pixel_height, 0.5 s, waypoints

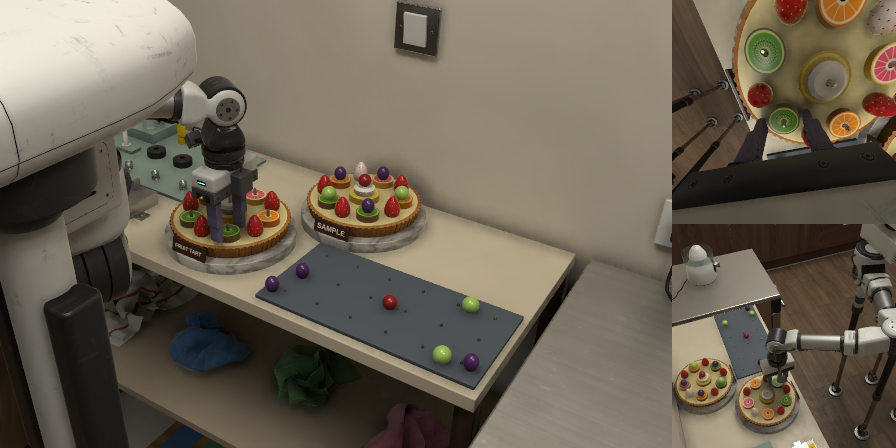R -164 664 1097, 1 100 0, 54 0 84, 48. Base. Camera 729, 1 51 86, 100 -3 0

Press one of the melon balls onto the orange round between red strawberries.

R239201124500500500486 B500500500
